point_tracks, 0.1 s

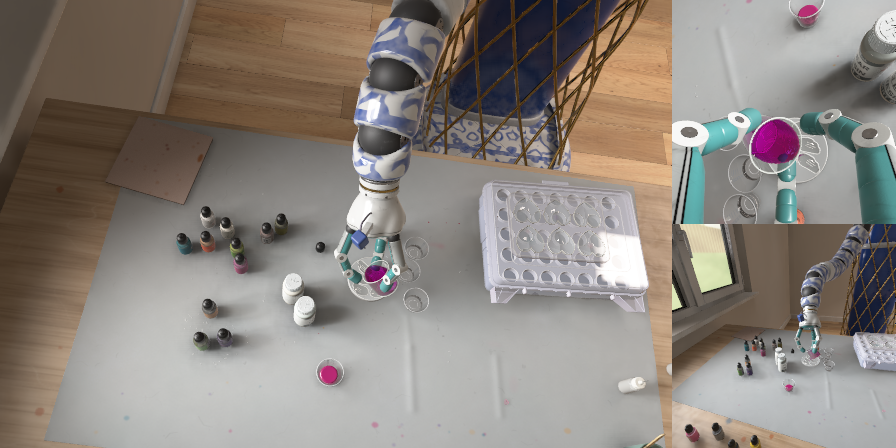R 59 82 929, -4 87 49, -65 -39 65, 41, tips 0 -31 147, 21 12 145, -25 18 146. Camera 944, 9 -41 -91
0: (376.3, 208.3, 0.871)
1: (384.3, 282.1, 0.909)
2: (358.2, 265.2, 0.949)
3: (0.000, -0.031, 0.147)
4: (0.021, 0.012, 0.145)
5: (-0.025, 0.018, 0.146)

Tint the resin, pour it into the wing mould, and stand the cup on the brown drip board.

0: (375.5, 209.9, 0.874)
1: (380.1, 281.4, 0.917)
2: (360.3, 268.4, 0.947)
3: (0.000, -0.025, 0.146)
4: (0.020, 0.012, 0.145)
5: (-0.020, 0.011, 0.144)
